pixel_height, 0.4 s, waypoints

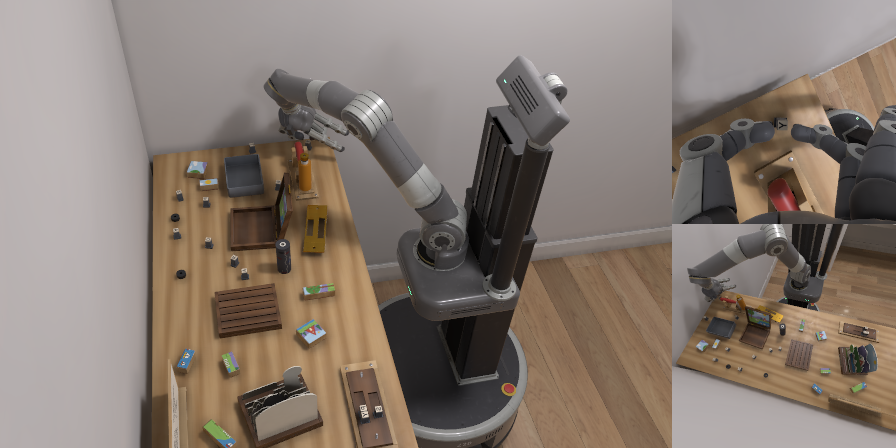R -79 1390 1788, 24 92 31, 94 -14 -32, 20, tips 0 -24 157, 30 123 158, 0 19 158, -30 123 158. Base. Camera 1433, 1 71 71, 100 -1 0

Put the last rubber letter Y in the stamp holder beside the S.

R307141030500500500503t500500500i500500499m500503502r500501499 B500500499
